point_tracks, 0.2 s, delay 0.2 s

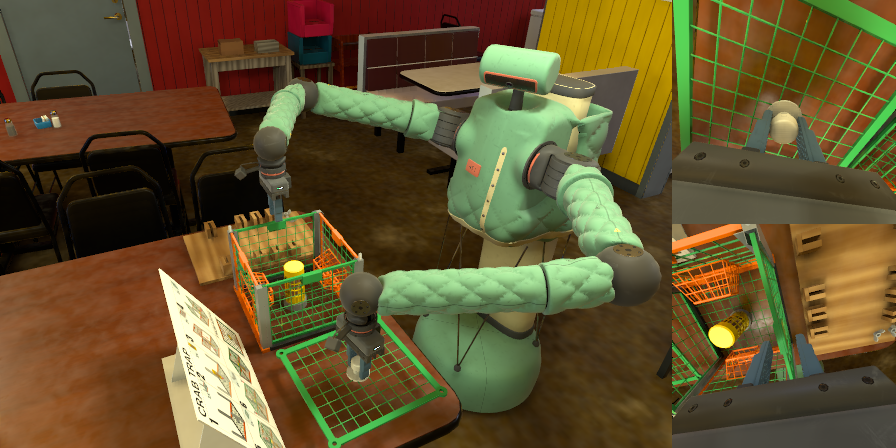R -167 -29 1340, 0 85 52, -42 -47 77, 34. L 49 315 1062, -1 85 53, -57 -44 69, 33. Camera 903, 0 -85 -53
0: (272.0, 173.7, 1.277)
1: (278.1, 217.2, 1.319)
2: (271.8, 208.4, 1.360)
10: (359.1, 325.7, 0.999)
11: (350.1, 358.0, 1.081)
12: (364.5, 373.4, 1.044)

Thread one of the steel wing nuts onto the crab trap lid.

0: (273.8, 157.3, 1.350)
1: (280.1, 198.9, 1.393)
2: (273.4, 191.3, 1.433)
10: (359.0, 281.4, 0.943)
11: (351.0, 320.4, 1.022)
12: (363.4, 332.5, 0.992)
